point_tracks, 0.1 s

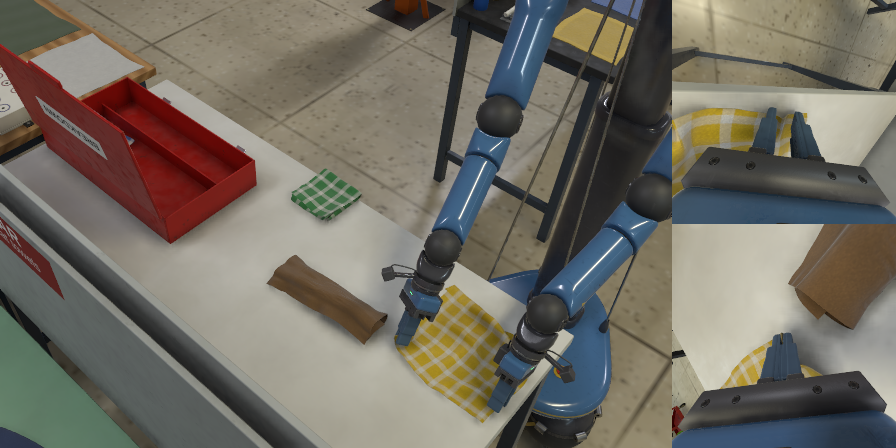R 145 248 1542, -35 89 29, -23 -38 89, 2. L 332 361 1444, -31 85 42, -60 17 -79, 23. Base. Camera 1305, 3 -69 -72
0: (422.9, 289.5, 1.507)
1: (403.3, 339.8, 1.532)
2: (400.1, 334.5, 1.552)
10: (522.9, 354.6, 1.393)
11: (493.4, 404.1, 1.427)
12: (502.1, 396.4, 1.461)
base: (0.000, 0.000, 0.000)

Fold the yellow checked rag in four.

0: (422.8, 289.7, 1.507)
1: (403.2, 340.1, 1.532)
2: (399.9, 334.6, 1.552)
10: (525.8, 350.3, 1.384)
11: (496.3, 399.7, 1.420)
12: (505.4, 391.5, 1.454)
